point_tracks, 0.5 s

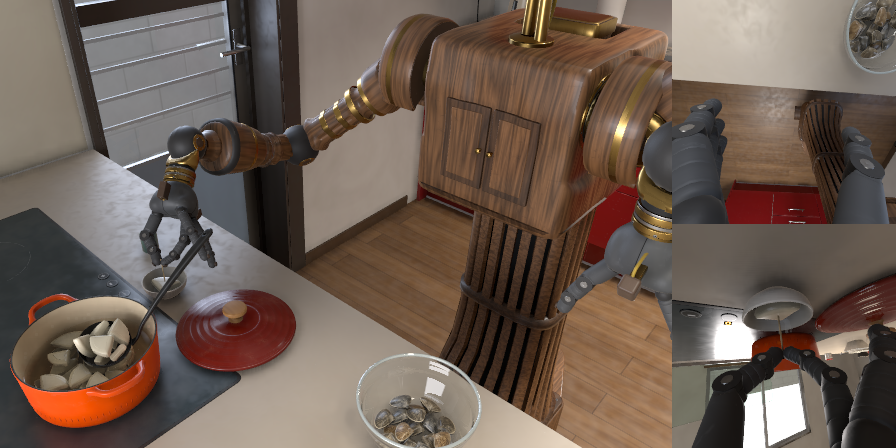R -326 63 1105, -12 95 -30, 98 6 -21, 0, tips 0 -10 145, 23 91 138, 0 7 147, -23 95 136. L 352 129 717, 0 85 53, -72 -37 58, 126, tips 0 76 145, 23 -74 147, 0 -74 147, -23 -74 147. Camera 718, 0 -85 -53
0: (174.5, 196.8, 1.141)
1: (156.8, 256.1, 1.108)
2: (166.5, 256.8, 1.103)
3: (0.000, -0.010, 0.145)
4: (0.023, 0.091, 0.138)
5: (0.000, 0.007, 0.147)
6: (-0.023, 0.095, 0.136)
10: (652.0, 247.3, 0.653)
11: (566.6, 301.6, 0.759)
12: (687.9, 358.5, 0.674)
13: (0.000, 0.076, 0.145)
14: (0.023, -0.074, 0.147)
15: (0.000, -0.074, 0.147)
16: (-0.023, -0.074, 0.147)

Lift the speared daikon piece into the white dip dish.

0: (174.1, 191.7, 1.135)
1: (151.6, 250.8, 1.104)
2: (170.8, 252.2, 1.096)
3: (0.000, -0.023, 0.145)
4: (0.023, 0.096, 0.134)
5: (0.000, 0.021, 0.147)
6: (-0.023, 0.099, 0.133)
10: (652.6, 247.2, 0.653)
11: (567.1, 301.5, 0.760)
12: (688.5, 358.4, 0.674)
